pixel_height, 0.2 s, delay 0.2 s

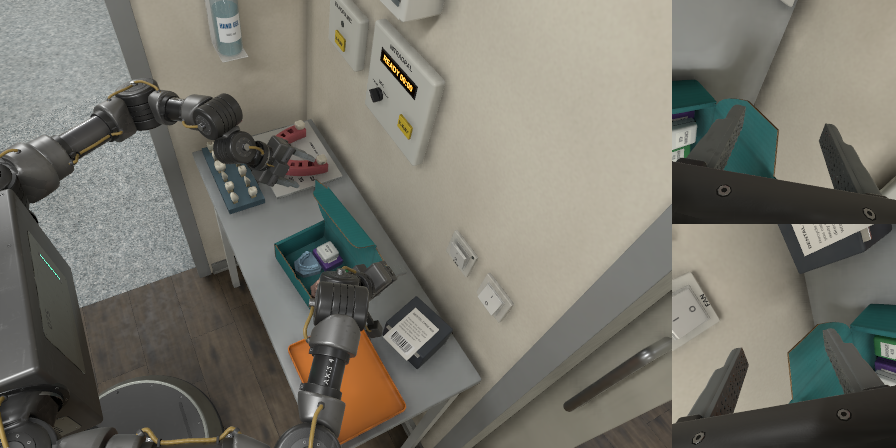R 162 909 524, 56 64 52, -62 74 -25, 70. L -39 909 840, 71 64 29, 48 -74 46, 70. Base. Camera 1122, 4 80 60, 100 -5 0

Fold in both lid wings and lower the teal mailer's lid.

R403272206493509495500 L315165207507491505500 B500500500
